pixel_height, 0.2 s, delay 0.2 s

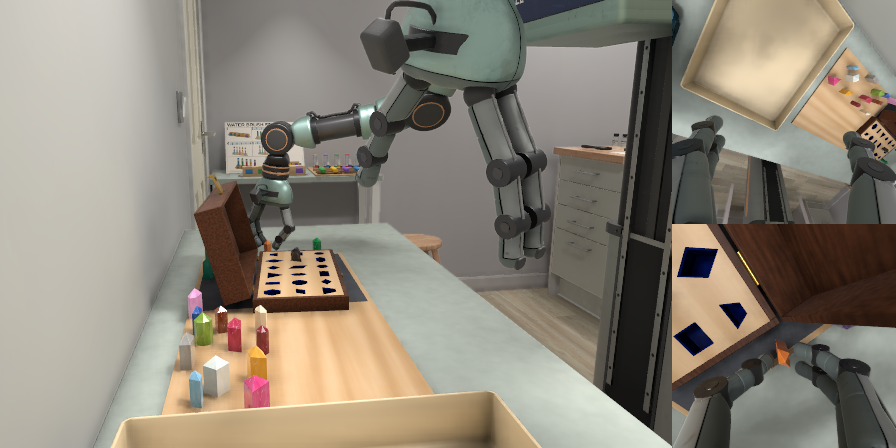R -153 301 1196, -13 99 5, -91 -14 38, 22, tips 0 -20 145, 12 19 147, -12 20 146. L 74 69 396, -4 97 26, -64 -22 74, 126, tips 0 75 145, 12 -74 147, -12 -74 147. Base. Camera 348, 0 21 98, 100 0 0

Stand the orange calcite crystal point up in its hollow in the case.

R268243041500500500487t500506500i500492500m500494500 L436200279 B500500500
